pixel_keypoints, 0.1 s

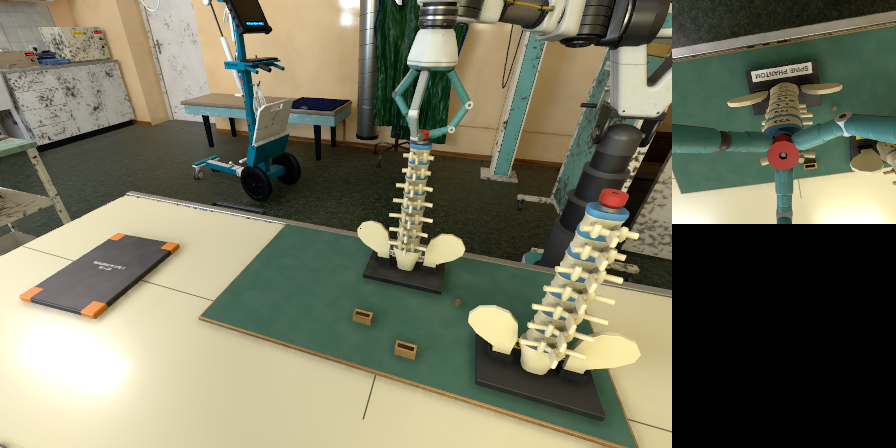R 166 -147 643, 1 85 52, 52 44 -73, 19, tips 0 -17 166, 14 6 166, -14 8 166. Base. Camera 1253, -1 -86 -52

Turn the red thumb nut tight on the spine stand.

R592287499578383492588388506t500500500i500500500m500500500 B500500500
